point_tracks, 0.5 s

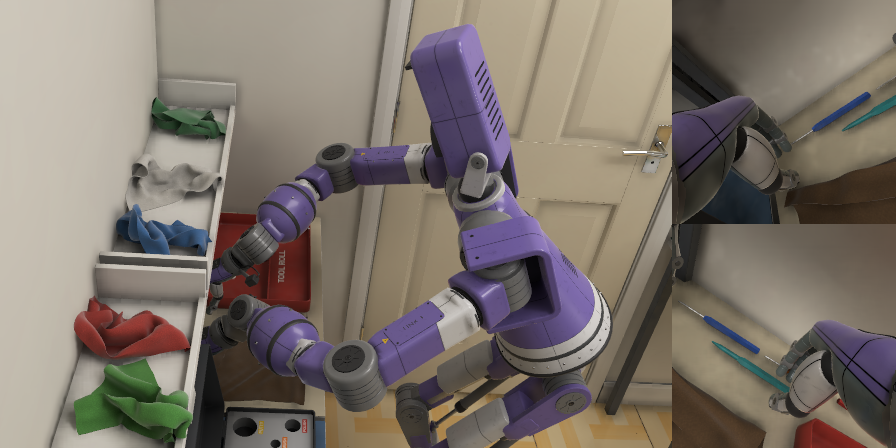R -308 192 1798, -19 79 58, -98 -14 -13, 24, tips 15 27 125, 21 66 125, 4 66 125, -12 66 122. L -311 305 1645, -22 79 57, 97 16 15, 25, tips 15 -27 124, 21 -67 126, 4 -67 126, -12 -67 121. Base. Camera 1305, 9 -80 -59
0: (204.5, 267.2, 1.729)
1: (209.0, 308.6, 1.801)
2: (189.8, 306.1, 1.795)
3: (0.015, 0.027, 0.125)
4: (0.021, 0.066, 0.125)
5: (0.004, 0.066, 0.125)
6: (-0.012, 0.066, 0.122)
10: (192.5, 328.6, 1.576)
11: (196.5, 371.2, 1.648)
12: (174.7, 368.3, 1.642)
13: (0.015, -0.027, 0.124)
14: (0.021, -0.067, 0.126)
15: (0.004, -0.067, 0.126)
16: (-0.012, -0.067, 0.121)
base: (0.000, 0.000, 0.000)

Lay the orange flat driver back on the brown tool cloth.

0: (203.2, 266.7, 1.727)
1: (207.4, 308.2, 1.799)
2: (188.5, 305.7, 1.793)
3: (0.015, 0.028, 0.125)
5: (0.004, 0.065, 0.125)
10: (192.6, 327.1, 1.576)
11: (195.4, 369.8, 1.648)
12: (174.6, 366.7, 1.641)
13: (0.015, -0.029, 0.124)
14: (0.021, -0.065, 0.126)
15: (0.004, -0.066, 0.126)
16: (-0.012, -0.065, 0.121)
